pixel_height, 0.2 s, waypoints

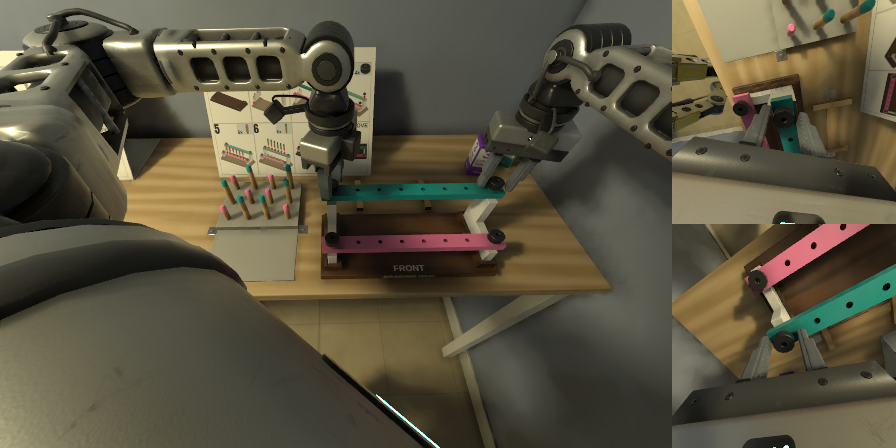R 301 330 353, 0 100 0, -97 0 25, 38. L -8 331 346, 0 100 1, 40 -1 92, 38. Base. Head 37 53. Camera 487, 0 79 61, 100 0 0

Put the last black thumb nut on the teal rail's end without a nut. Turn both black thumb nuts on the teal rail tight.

R496180157500500500462 L331183156500500500462 B500500500 E499499
